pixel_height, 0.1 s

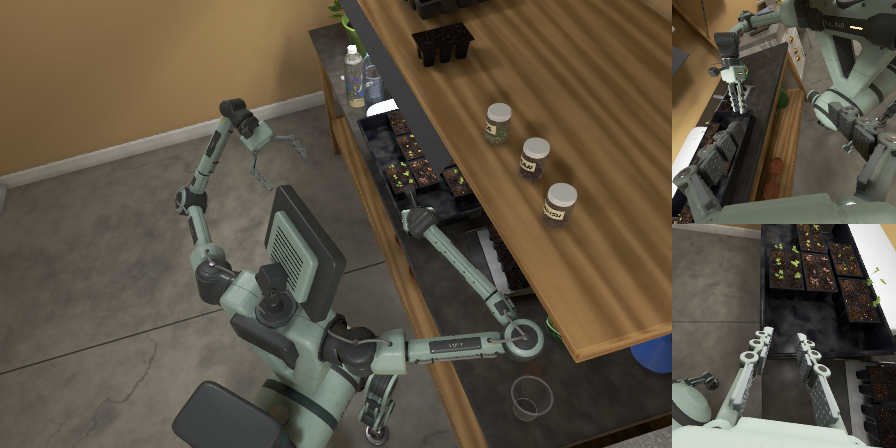R 85 1145 939, -2 71 71, 100 0 3, 35. L -253 981 979, 58 54 -61, -80 25 -54, 116. Camera 1301, -10 77 63, 99 12 0

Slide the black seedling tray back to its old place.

R404210154503483501500 L288174320
